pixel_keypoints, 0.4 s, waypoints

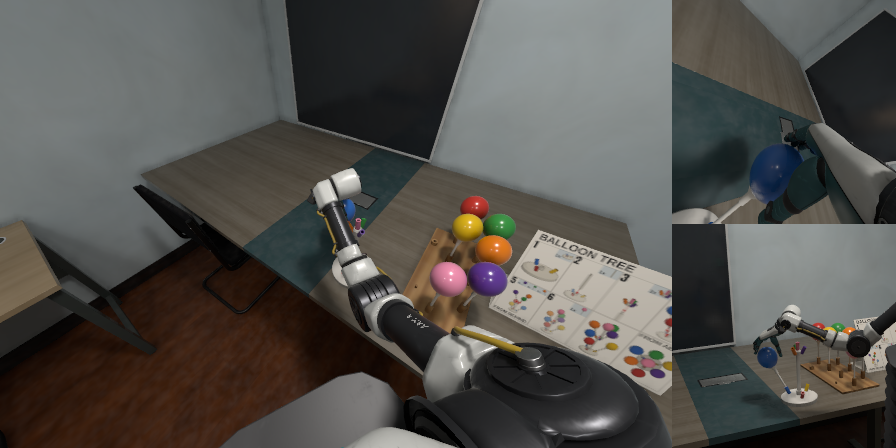R 15 -62 827, 17 60 78, -32 -72 62, 96, tips 15 -12 123, 21 105 124, 4 106 125, -13 107 122, -28 102 103. Base. Camera 750, 0 -72 -69

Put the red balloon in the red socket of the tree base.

R511421466520474475512444468t500500500i500500500m500500500r500500500l499502499 B500500500
